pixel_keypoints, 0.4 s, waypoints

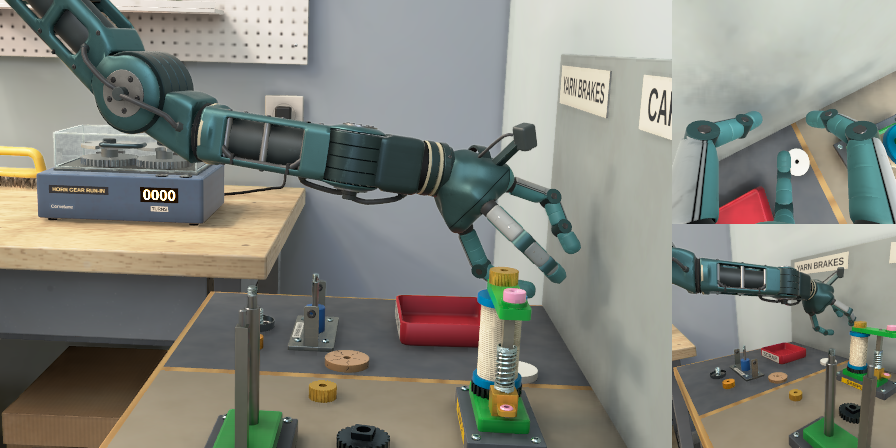R 231 46 960, 71 70 -3, -66 65 -39, 60, tips 0 -38 152, 33 19 152, -33 19 153. Camera 365, 3 -98 -20

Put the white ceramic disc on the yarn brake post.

R629501508726582507687651510t500500500i500500500m500499500
